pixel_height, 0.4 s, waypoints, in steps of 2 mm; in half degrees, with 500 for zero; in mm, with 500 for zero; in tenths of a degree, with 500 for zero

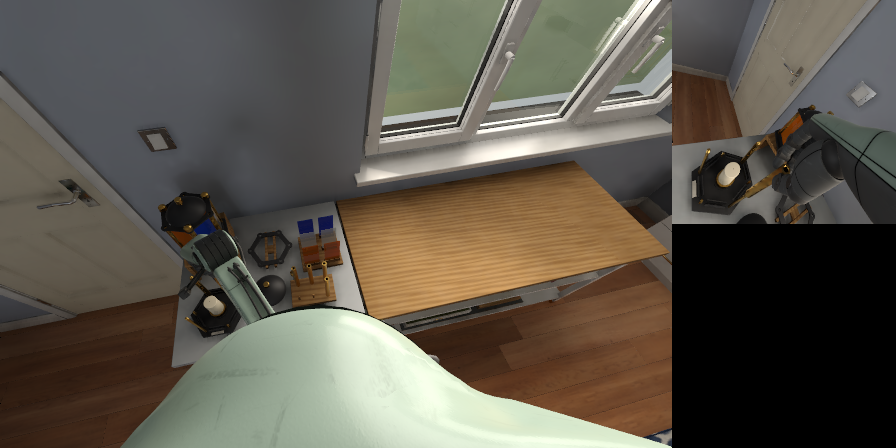R -361 720 340, -2 100 1, -80 -2 60, 6, tips 19 42 149, 31 68 150, 7 67 150, -13 51 68. Base. Camera 1787, 0 82 57, 100 0 0

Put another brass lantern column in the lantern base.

R210271528501500501494t502513496i498492497m500495498r500500500
